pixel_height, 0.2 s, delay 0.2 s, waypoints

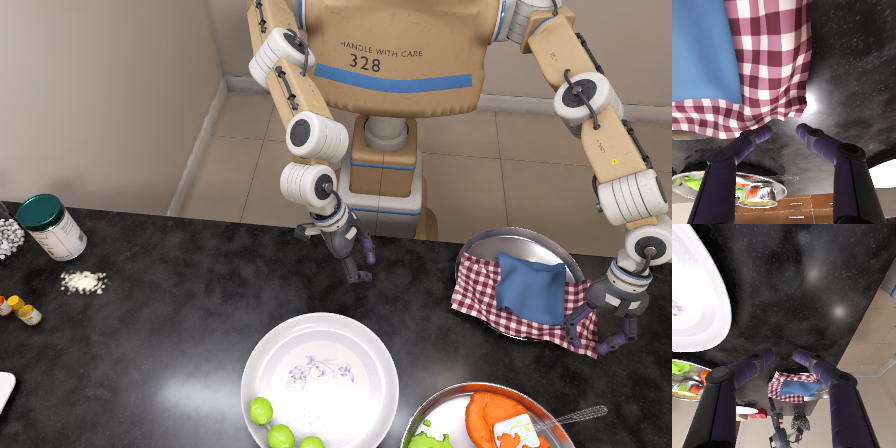R 57 776 467, 43 90 -9, 22 -1 98, 21, tips 0 -19 146, 0 18 147. L 455 831 337, -10 93 -35, 96 0 -27, 27, tips 0 22 146, 0 -21 146. Camera 867, 0 81 59, 100 0 0

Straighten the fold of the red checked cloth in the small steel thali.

R367266090500500500499i500501500 L586346020500500500499t500500500i500500501
